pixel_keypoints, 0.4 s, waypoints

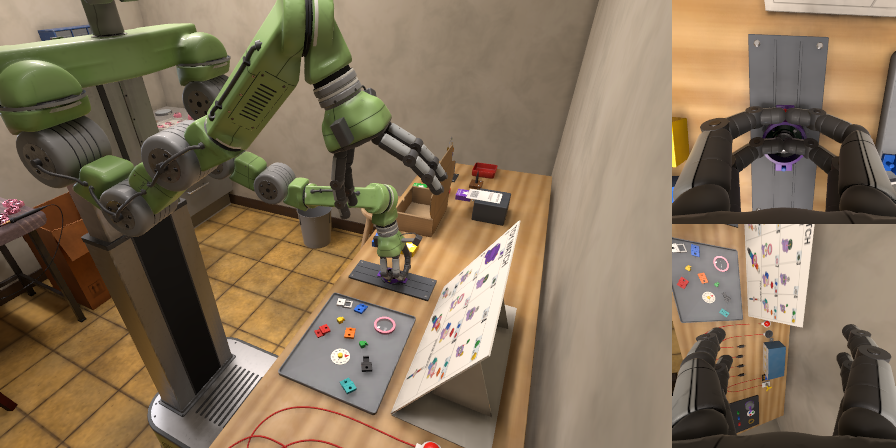R 78 -46 559, 47 79 39, 81 -21 -54, 126, tips 18 -74 147, 18 74 147, -18 74 147, -18 -74 147. L 185 152 1107, 28 87 41, -45 49 -74, 0, tips 18 8 130, 18 -6 130, -18 -7 129, -18 7 129. Base. Camera 748, -5 -85 -53

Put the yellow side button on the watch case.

R515342501 L553514488560573482564562494t500509501i500489501m500489502r500510502 B500500500
